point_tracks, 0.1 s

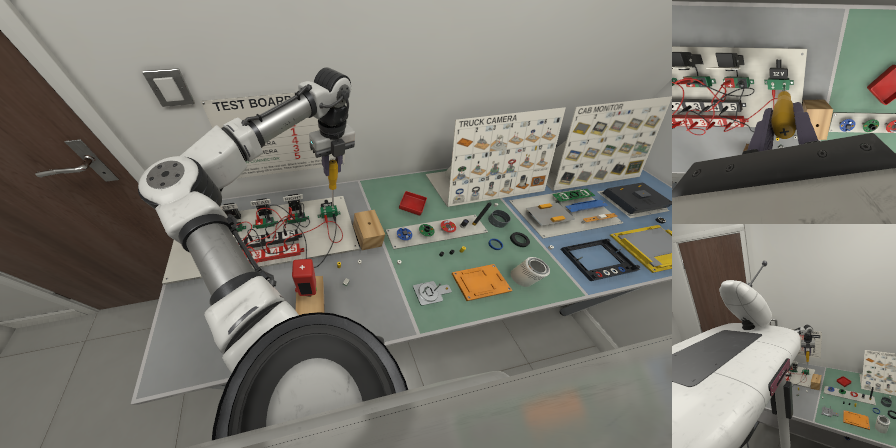R -11 -162 678, -1 59 81, 90 -34 26, 27. Base. Head -11 52. Camera 652, 0 -61 -79
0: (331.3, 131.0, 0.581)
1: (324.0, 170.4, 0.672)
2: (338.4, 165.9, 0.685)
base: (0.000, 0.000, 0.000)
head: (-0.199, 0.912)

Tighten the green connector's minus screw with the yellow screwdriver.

0: (331.5, 131.0, 0.581)
1: (328.8, 170.1, 0.673)
2: (333.2, 166.6, 0.683)
head: (-0.198, 0.911)
